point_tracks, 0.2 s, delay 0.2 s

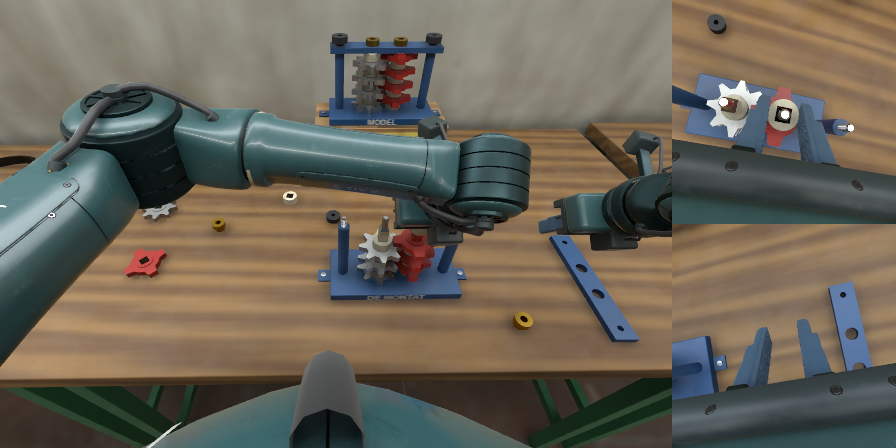R 351 4 507, 0 16 99, 100 0 0, 28. L 126 -5 479, -1 16 99, 100 -1 2, 29. Base. Camera 480, 0 -70 -72
0: (625.5, 210.1, 0.389)
1: (542.4, 225.3, 0.507)
2: (572.6, 225.3, 0.508)
10: (448.9, 201.6, 0.361)
11: (435.9, 219.3, 0.480)
12: (403.4, 219.7, 0.479)
base: (0.000, 0.000, 0.000)

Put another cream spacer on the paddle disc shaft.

0: (625.5, 210.2, 0.389)
1: (542.4, 225.3, 0.507)
2: (572.5, 225.3, 0.508)
10: (443.9, 216.7, 0.377)
11: (423.3, 230.3, 0.496)
12: (410.4, 230.5, 0.496)
